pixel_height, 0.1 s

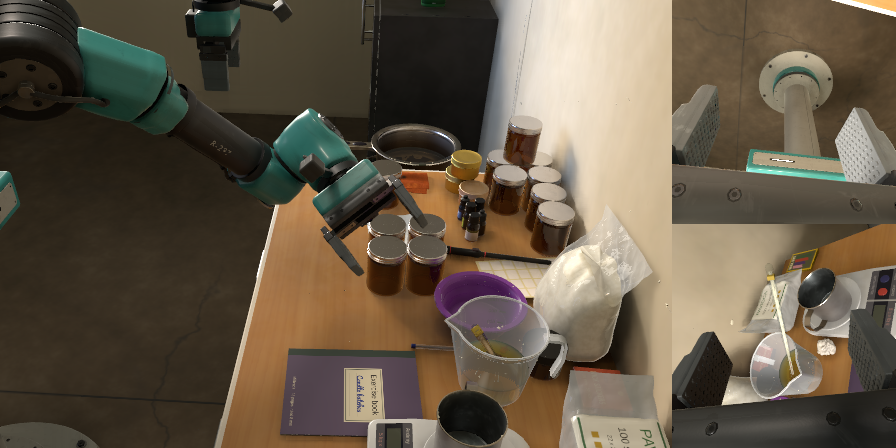R 72 487 674, 53 31 -79, -79 54 -31, 94. L -177 385 996, 0 100 0, -3 0 -100, 94. Camera 753, 1 57 82, 100 -2 0

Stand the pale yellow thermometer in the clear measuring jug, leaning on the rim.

done
